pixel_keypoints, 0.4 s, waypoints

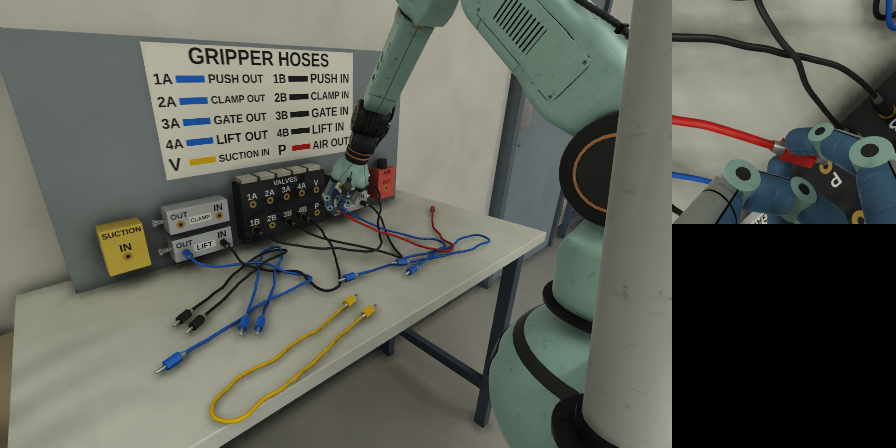R 6 -38 929, -28 79 55, -74 -54 40, 19, tips 0 28 100, 12 3 142, -12 3 142. Base. Camera 413, -1 -93 -37

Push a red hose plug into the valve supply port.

R500441545493499550488490547i486499493m514499493 B500500500
